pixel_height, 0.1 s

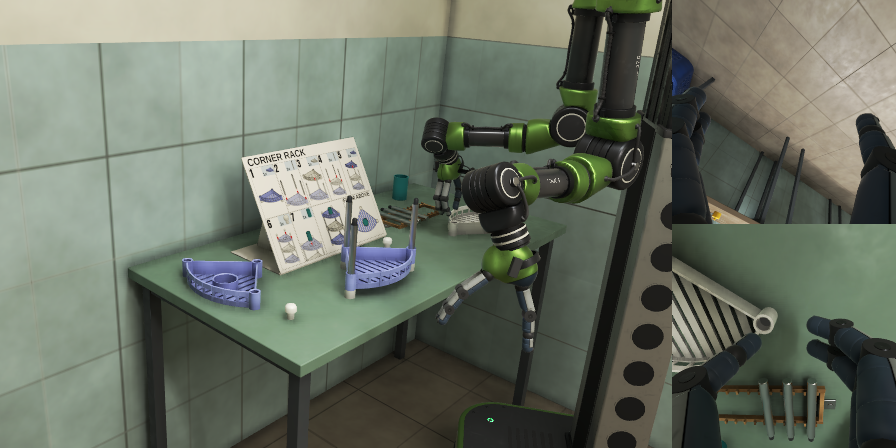R 362 568 1770, 12 99 -1, -65 7 -76, 40, tips 0 -29 146, 12 28 147, -12 28 147. L 277 513 949, -27 94 -19, 96 24 -13, 126, tips 0 75 145, 12 -74 147, -12 -74 147. Base. Camera 660, 2 34 94, 100 -5 0

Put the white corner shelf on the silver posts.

R454202102500498509501t500500500i500500500m500500500 L485328148500500500500 B500500500
